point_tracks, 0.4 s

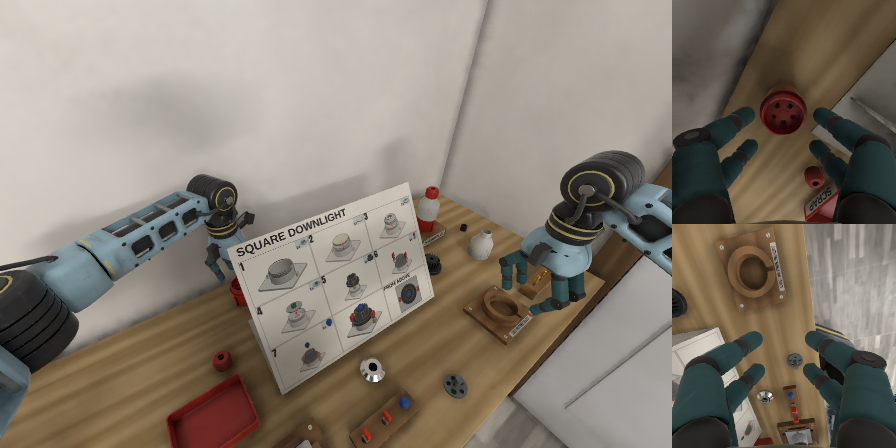R 341 120 492, 0 79 61, 39 56 -73, 39, tips 19 -28 131, 19 28 131, -19 28 131, -19 -28 131. L -231 120 658, 0 79 61, 92 23 -31, 54, tips 19 35 131, 19 -35 131, -19 -35 131, -19 35 131. Base. Head -3 37. Camera 1344, 0 -79 -61
0: (561.7, 239.4, 0.419)
1: (514.0, 279.2, 0.514)
2: (544.2, 303.9, 0.471)
3: (0.019, -0.028, 0.131)
4: (0.019, 0.028, 0.131)
5: (-0.019, 0.028, 0.131)
6: (-0.019, -0.028, 0.131)
10: (224.7, 234.7, 0.585)
11: (250.1, 278.4, 0.646)
12: (224.6, 269.3, 0.669)
13: (0.019, 0.035, 0.131)
14: (0.019, -0.035, 0.131)
15: (-0.019, -0.035, 0.131)
16: (-0.019, 0.035, 0.131)
base: (0.000, 0.000, 0.000)
head: (-0.051, 0.654)

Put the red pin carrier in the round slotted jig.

0: (561.5, 239.3, 0.419)
1: (513.8, 279.1, 0.514)
2: (544.2, 303.9, 0.471)
4: (0.019, 0.029, 0.131)
5: (-0.019, 0.029, 0.131)
10: (228.4, 244.8, 0.604)
11: (252.7, 286.3, 0.666)
12: (227.8, 277.1, 0.689)
